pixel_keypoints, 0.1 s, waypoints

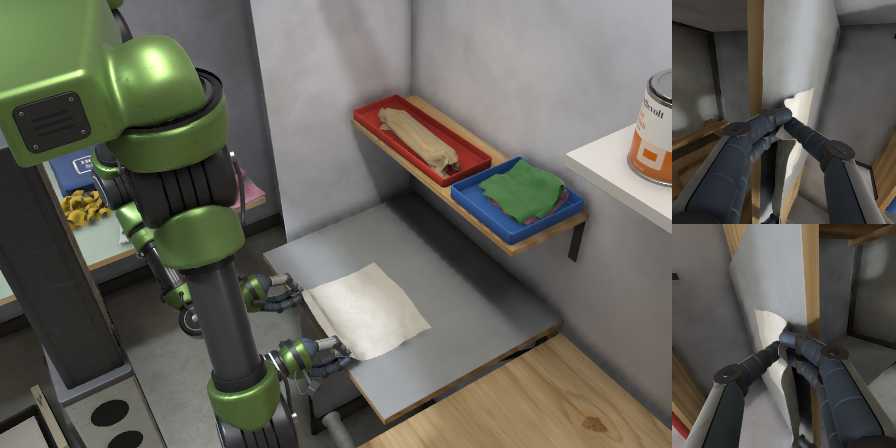R 13 272 1332, 78 6 62, -39 82 42, 0, tips 0 -7 146, 12 3 147, -12 3 148. L -94 159 1479, 78 5 63, 37 -85 -38, 0, tips 0 8 146, 12 0 146, -12 -5 148. Base. Camera 1997, -7 -76 -64

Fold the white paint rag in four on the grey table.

R458700501507689501503700501t500518491i500487494m500485492 L414602500460595500456609501t500482490i500512494m500517492 B500500500
